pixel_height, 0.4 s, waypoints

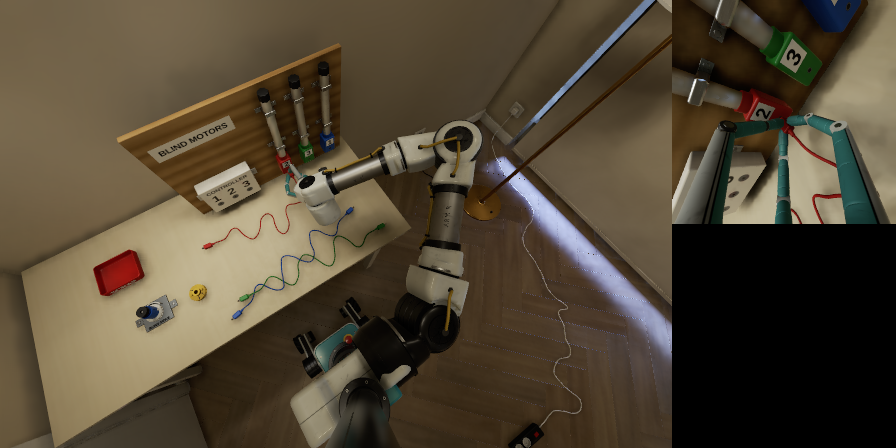R -164 834 516, -45 53 72, 28 85 -45, 8, tips 0 -6 197, 10 5 199, -11 6 199. Camera 917, 0 93 36, 100 0 0

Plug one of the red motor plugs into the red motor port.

R289170083500500500503t500510496i474490488m526490489
